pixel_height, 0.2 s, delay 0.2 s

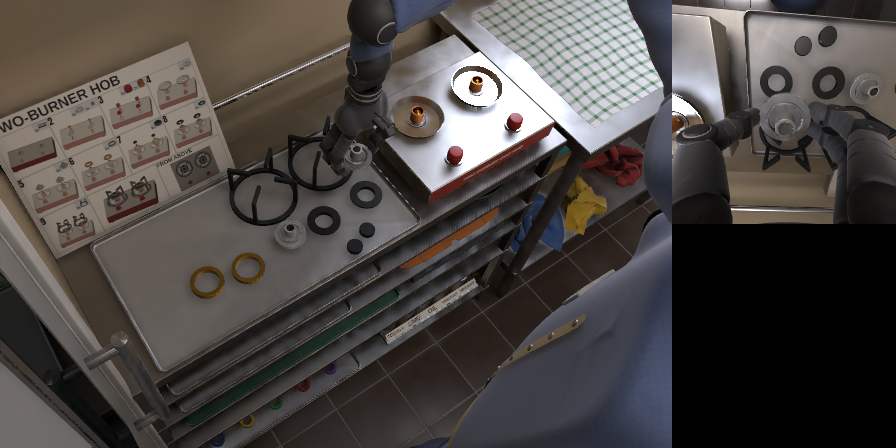R 88 1090 846, -1 100 0, -82 -1 -57, 60, tips 0 -42 176, 15 41 178, -15 41 178. Base. Camera 1229, 4 85 53, 100 -4 0

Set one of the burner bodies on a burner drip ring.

R392126144500500499485t500515497i500489498m500489498 B500500500
